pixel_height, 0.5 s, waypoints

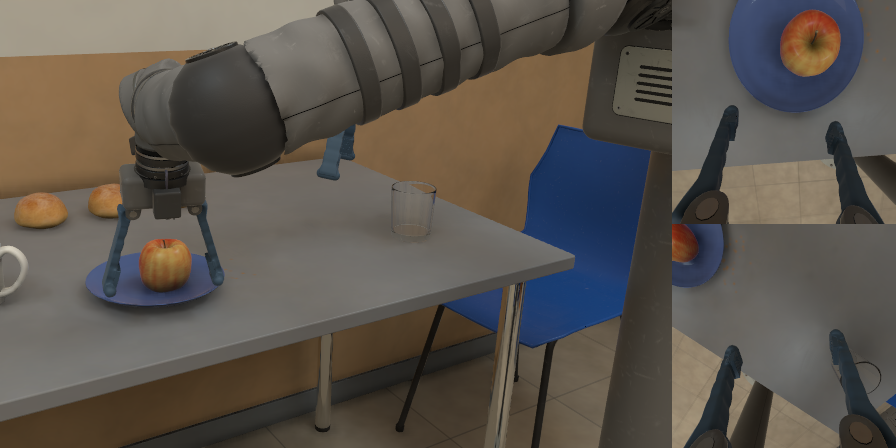R 14 315 1192, -13 99 0, 19 3 98, 124. L -212 416 936, -6 98 17, 94 0 34, 124. Camera 479, 1 33 94, 100 -4 0

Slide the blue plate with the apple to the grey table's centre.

R336161163 L166293021500501500500
